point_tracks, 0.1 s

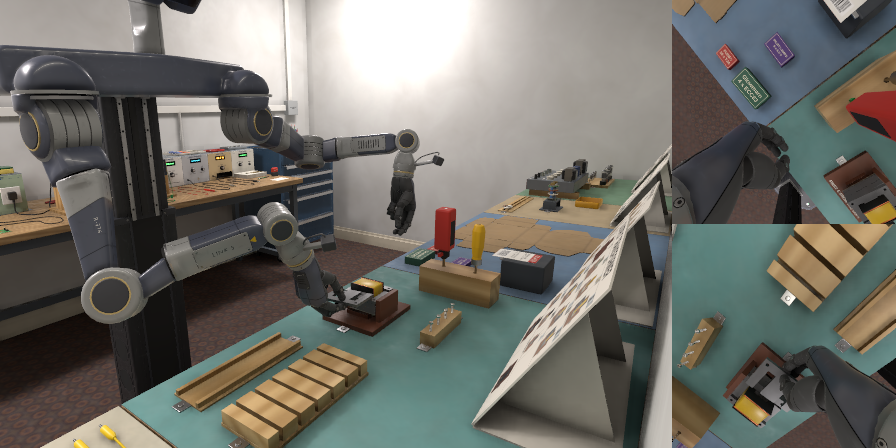R 14 147 970, 62 17 77, -12 98 -13, 0, tips 20 62 114, 22 74 126, 4 73 126, -9 33 68, -20 34 62. L 168 -1 1239, -46 78 -43, -40 -61 -68, 9, tips 18 -56 117, 21 -80 126, 4 -80 125, -9 -33 67, -20 -34 62. Base. Camera 479, -2 -97 -25
0: (304.9, 286.5, 0.878)
1: (341.9, 285.4, 0.971)
2: (340.9, 294.5, 0.969)
3: (0.020, 0.062, 0.114)
4: (0.022, 0.074, 0.126)
5: (0.004, 0.073, 0.126)
6: (-0.009, 0.033, 0.068)
7: (-0.020, 0.034, 0.062)
10: (411.2, 190.6, 1.290)
11: (393.1, 219.5, 1.229)
12: (396.4, 225.8, 1.249)
13: (0.018, -0.056, 0.117)
14: (0.021, -0.080, 0.126)
15: (0.004, -0.080, 0.125)
16: (-0.009, -0.033, 0.067)
17: (-0.020, -0.034, 0.062)
base: (0.000, 0.000, 0.000)

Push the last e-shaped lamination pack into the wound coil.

0: (312.3, 284.6, 0.885)
1: (347.5, 285.7, 0.979)
2: (345.9, 294.7, 0.977)
3: (0.022, 0.076, 0.103)
4: (0.021, 0.059, 0.124)
5: (0.005, 0.066, 0.124)
6: (-0.009, 0.033, 0.067)
7: (-0.019, 0.034, 0.063)
13: (0.018, -0.055, 0.117)
14: (0.020, -0.081, 0.126)
16: (-0.010, -0.033, 0.067)
17: (-0.018, -0.034, 0.062)
